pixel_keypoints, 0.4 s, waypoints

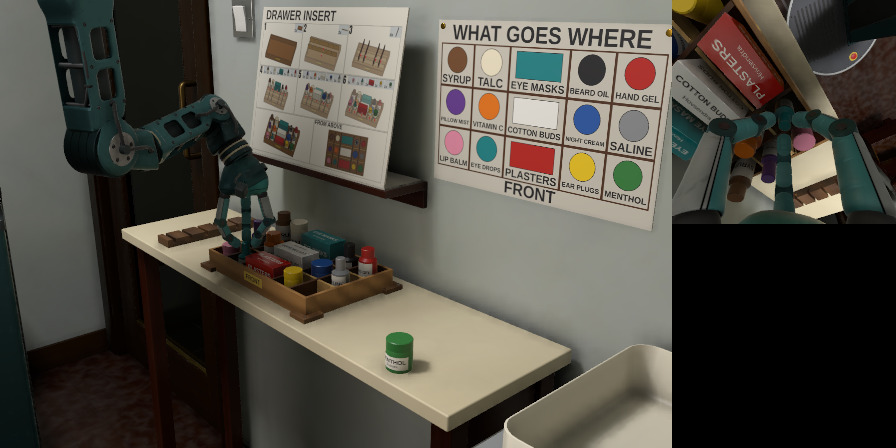R -174 27 1356, 0 95 30, -90 -13 41, 24, tips 0 -20 152, 18 10 152, -17 10 152. Base. Camera 1335, -1 -95 -31

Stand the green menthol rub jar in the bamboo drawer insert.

R420422463438520459407512468t500488500i510506501m489506501 B500500500
